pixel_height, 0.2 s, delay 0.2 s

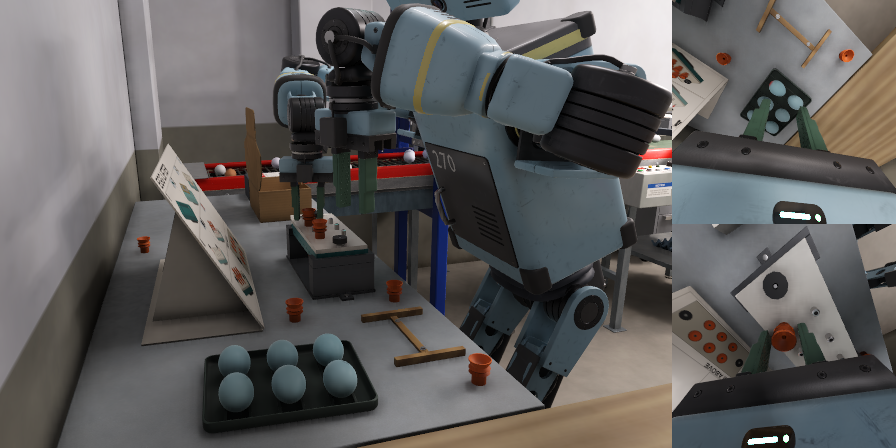R -63 285 1117, -1 100 0, 100 1 -9, 38. L 23 165 715, 0 100 0, 62 0 -79, 38. Base. Camera 404, 0 27 96, 100 2 0

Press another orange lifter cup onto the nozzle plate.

R312191169501492499506 L371212239 B500500500
